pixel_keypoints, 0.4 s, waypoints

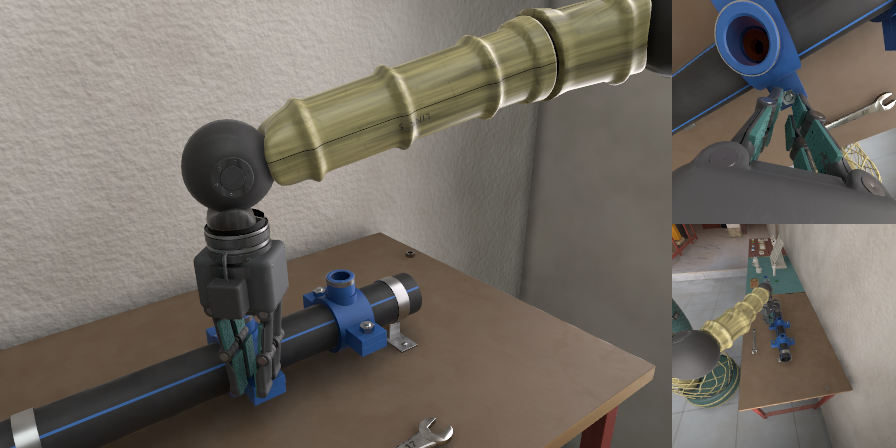R -89 160 572, 5 93 37, 98 3 -21, 16. Camera 453, -4 -93 -37

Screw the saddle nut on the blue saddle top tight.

R396565514404700525415718499
